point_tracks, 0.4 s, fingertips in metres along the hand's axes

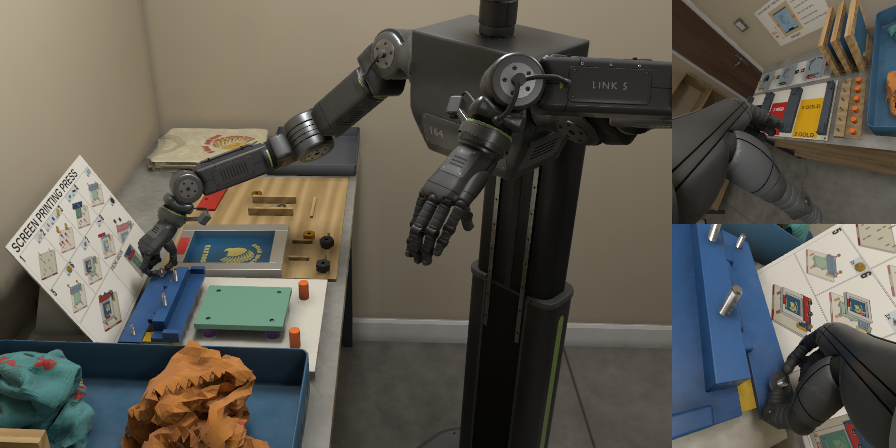R -387 109 1673, 2 88 48, -75 33 -57, 10, tips 15 23 91, 15 53 92, 5 38 53, -9 35 47, -19 35 43. L 131 16 937, 2 87 48, 76 -33 57, 81, tips 13 10 103, 18 -89 104, 3 -90 105, -11 -90 102, -24 -88 86. Base. Camera 962, -2 -88 -48
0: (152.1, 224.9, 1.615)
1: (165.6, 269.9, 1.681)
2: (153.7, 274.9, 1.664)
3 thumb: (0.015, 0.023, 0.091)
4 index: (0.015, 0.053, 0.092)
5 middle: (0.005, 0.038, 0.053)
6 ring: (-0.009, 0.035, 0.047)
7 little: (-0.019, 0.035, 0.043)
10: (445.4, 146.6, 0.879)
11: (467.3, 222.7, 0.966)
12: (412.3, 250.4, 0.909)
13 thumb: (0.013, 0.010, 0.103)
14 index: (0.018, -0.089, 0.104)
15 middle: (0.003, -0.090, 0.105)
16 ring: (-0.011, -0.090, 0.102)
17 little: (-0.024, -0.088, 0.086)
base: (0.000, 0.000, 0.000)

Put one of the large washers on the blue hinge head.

0: (153.0, 228.1, 1.619)
1: (164.6, 273.7, 1.682)
2: (156.6, 277.0, 1.671)
3 thumb: (0.014, 0.029, 0.089)
4 index: (0.016, 0.047, 0.090)
7 little: (-0.018, 0.035, 0.043)
10: (445.5, 146.5, 0.879)
11: (467.4, 222.6, 0.966)
12: (412.5, 250.4, 0.909)
